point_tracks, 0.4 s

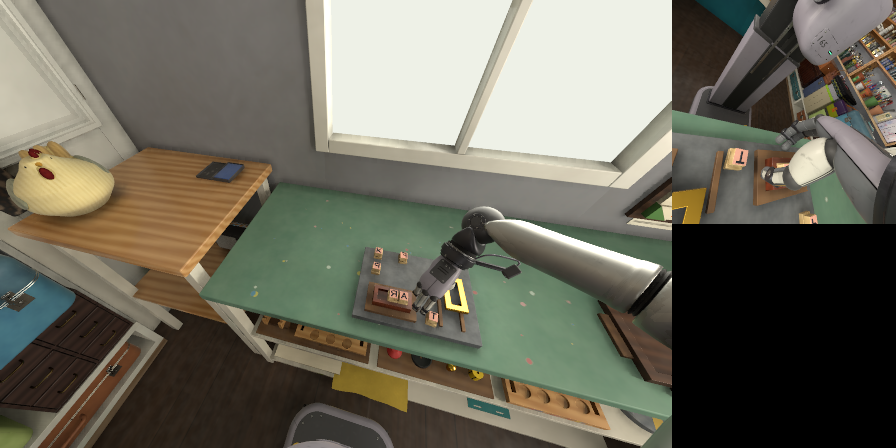R 205 174 498, 0 70 72, -80 43 -42, 35, tips 12 16 105, 20 63 106, 6 63 106, -8 34 55. Base. Camera 574, 0 -70 -72
0: (446.5, 272.0, 0.412)
1: (434.8, 294.1, 0.510)
2: (419.3, 308.4, 0.487)
3: (0.012, 0.016, 0.105)
4: (0.020, 0.063, 0.106)
5: (0.006, 0.063, 0.106)
6: (-0.008, 0.034, 0.055)
base: (0.000, 0.000, 0.000)

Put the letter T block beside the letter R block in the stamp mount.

0: (458.5, 280.0, 0.412)
1: (438.6, 296.7, 0.516)
2: (436.2, 319.7, 0.480)
3: (0.012, 0.015, 0.105)
4: (0.020, 0.064, 0.106)
5: (0.006, 0.064, 0.106)
